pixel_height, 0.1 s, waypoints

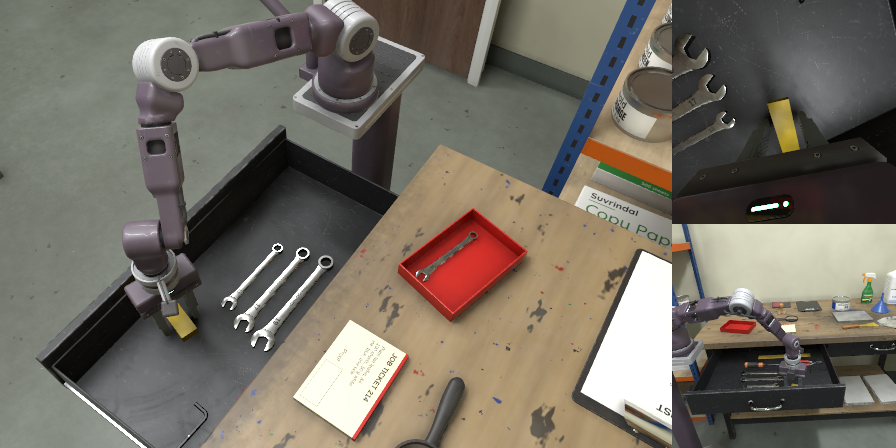R -285 957 490, 0 100 0, -78 0 -63, 47. Camera 972, 0 80 59, 100 0 0

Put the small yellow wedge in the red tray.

R178318016501501500479
